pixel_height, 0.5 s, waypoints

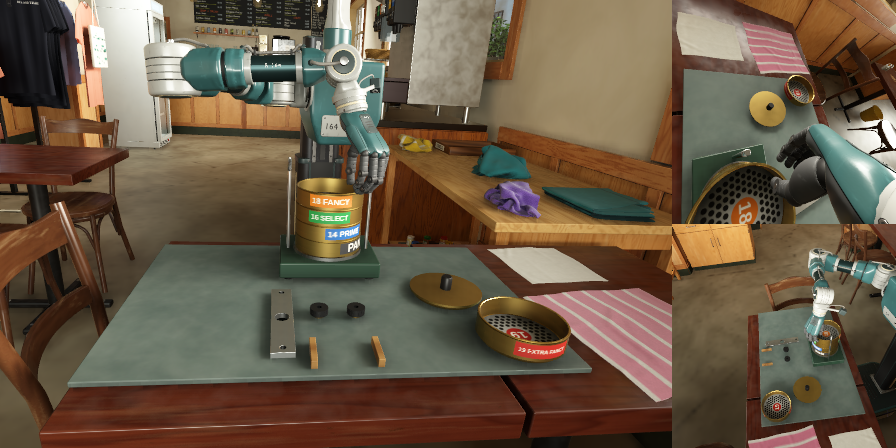R 57 199 838, -22 96 17, 75 28 -59, 22, tips 15 28 125, 21 65 126, 3 65 125, -12 66 121, -27 68 109. Base. Camera 412, 2 33 95, 100 -6 0

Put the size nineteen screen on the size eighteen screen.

R359166246500500500501t500500500i500500500m500500500r500500500l500500500 B500500500
